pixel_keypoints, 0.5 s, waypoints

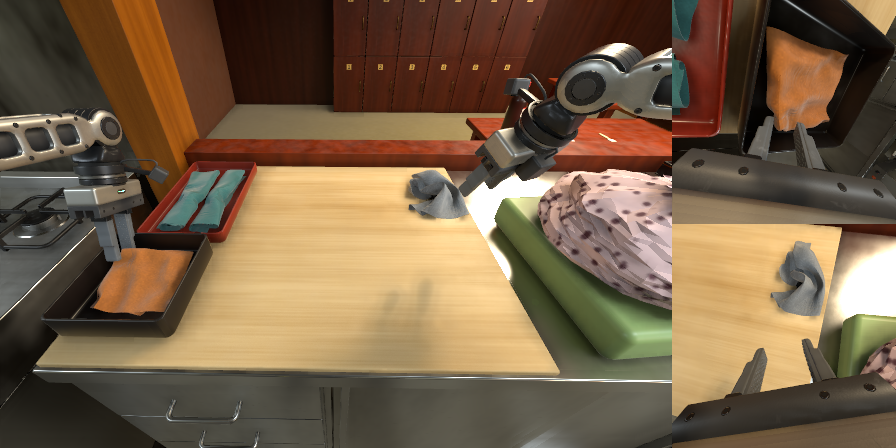R 253 -69 498, -18 43 88, 92 -25 31, 50. L -389 47 512, 1 96 28, 4 28 -96, 30. Base. Head 0 40. Camera 415, 0 -77 -64

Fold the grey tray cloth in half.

R696368499 L219378206270506326286477324 B500500500
